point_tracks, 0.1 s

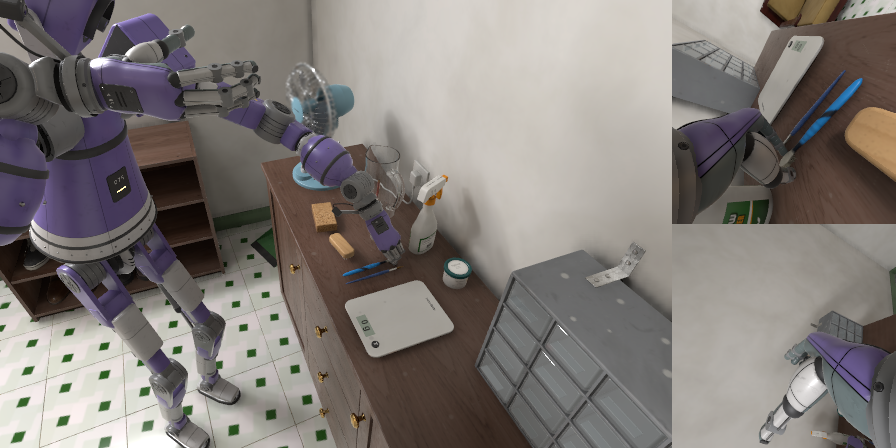R -145 -207 498, 66 -57 49, 75 56 -36, 96, tips 15 -12 123, 21 106 124, 4 106 125, -13 107 122. L 153 92 1143, 38 62 69, -34 -60 72, 10, tips 15 -29 124, 15 -64 125, 7 -44 74, -10 -40 66. Camera 820, 0 -77 -64
0: (124.1, 92.7, 0.439)
1: (185.3, 32.2, 0.518)
2: (247.1, 72.1, 0.477)
3: (0.015, -0.012, 0.123)
4: (0.021, 0.106, 0.124)
5: (0.004, 0.106, 0.125)
6: (-0.013, 0.107, 0.122)
10: (376.8, 230.2, 1.060)
11: (387.9, 252.8, 1.154)
12: (392.7, 260.0, 1.132)
13: (0.015, -0.029, 0.124)
14: (0.015, -0.064, 0.125)
15: (0.007, -0.044, 0.074)
16: (-0.010, -0.040, 0.066)

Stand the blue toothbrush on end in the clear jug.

0: (124.2, 92.8, 0.439)
1: (185.4, 32.3, 0.518)
2: (247.2, 72.2, 0.477)
10: (376.8, 230.1, 1.060)
11: (388.4, 253.5, 1.151)
12: (392.2, 259.1, 1.134)
13: (0.015, -0.035, 0.124)
14: (0.016, -0.060, 0.125)
15: (0.006, -0.044, 0.074)
